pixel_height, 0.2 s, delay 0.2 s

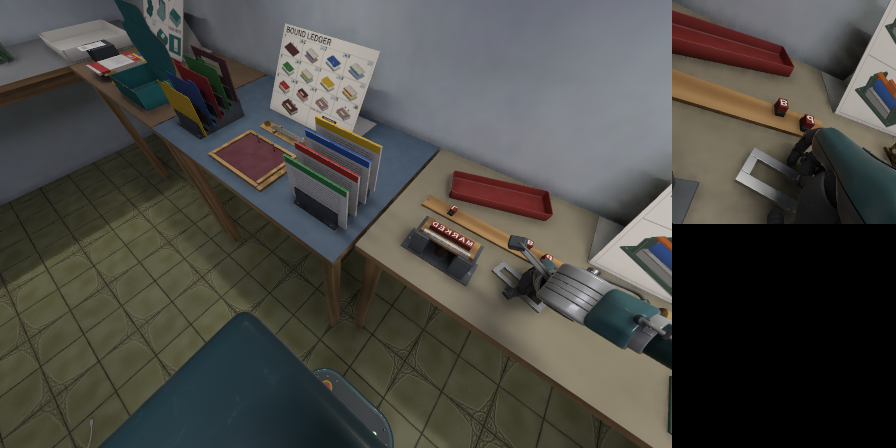R 428 563 235, -10 99 14, 84 1 54, 34, tips 15 13 110, 15 81 112, 6 43 75, -10 40 66, -21 39 59. Base. Camera 564, 0 81 59, 100 0 0

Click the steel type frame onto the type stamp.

R514283000500500500493t501505496i501496496m500500500r500500500l500500501 B500500500
